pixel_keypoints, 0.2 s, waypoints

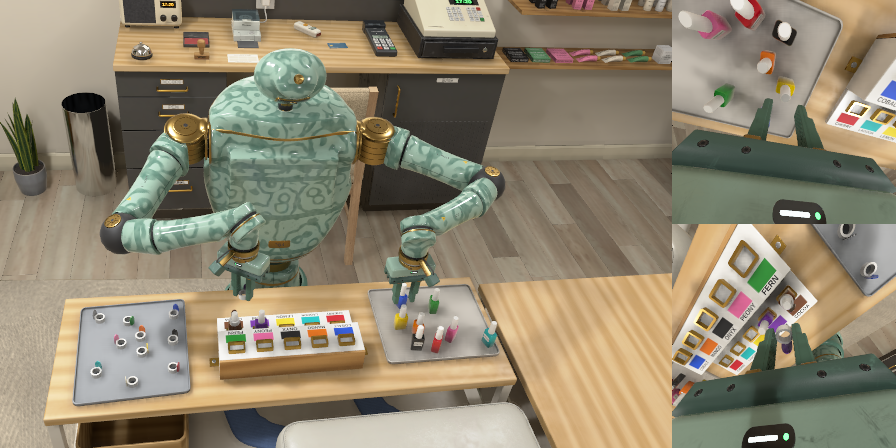R -217 159 1573, -9 78 62, -91 -31 26, 22. L 168 182 1671, -9 78 62, -96 8 -25, 32. Base. Camera 1268, 9 -78 -62

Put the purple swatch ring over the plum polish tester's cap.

R413544500417603502409600497 L574554500556609500576606500 B500500500
